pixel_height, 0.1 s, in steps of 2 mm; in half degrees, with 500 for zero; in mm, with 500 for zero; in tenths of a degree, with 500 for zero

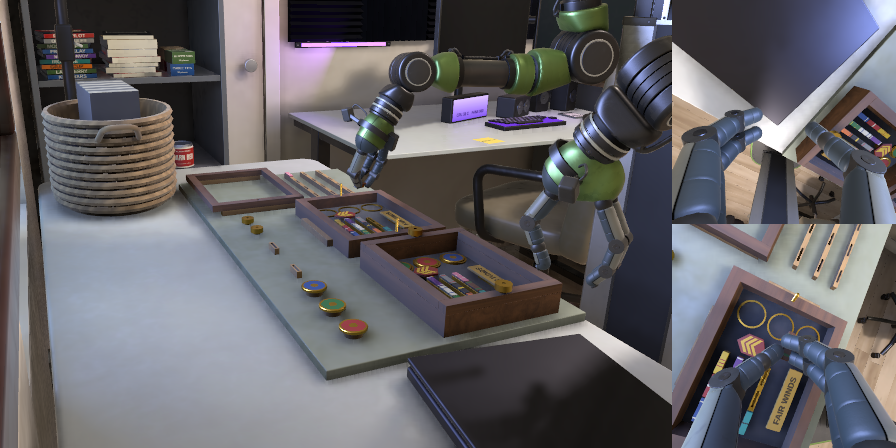R 57 352 1275, -19 90 38, 60 -20 77, 0, tips 0 -9 145, 12 6 146, -12 10 148. L 290 307 741, 0 100 0, -81 0 59, 47, tips 0 32 145, 12 -32 147, -12 -32 147. Base. Camera 1196, 1 33 94, 100 -2 0

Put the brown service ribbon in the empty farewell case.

R374192418490501497499t500503499i500500500m500494498 L569264444500500500501t500500500i500500501m500500501 B500500500
